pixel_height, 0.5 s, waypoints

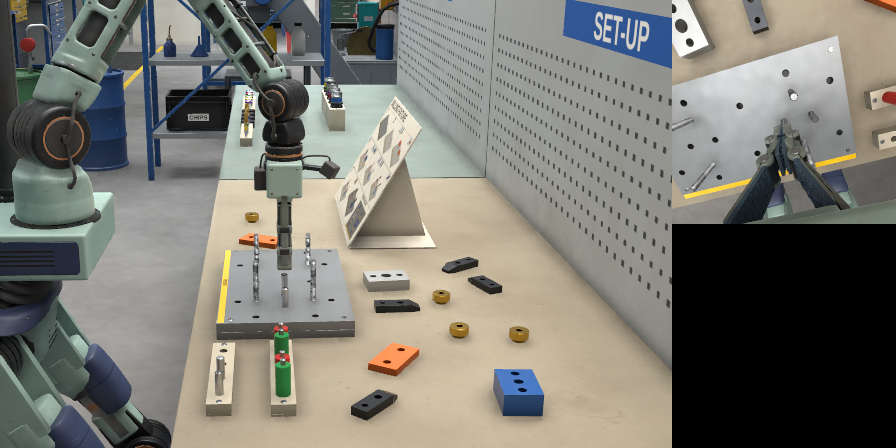R -85 531 1529, 0 100 0, 7 0 -100, 0. Base. Camera 630, 0 29 96, 100 -1 0

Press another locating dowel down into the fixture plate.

R283269079500500500500
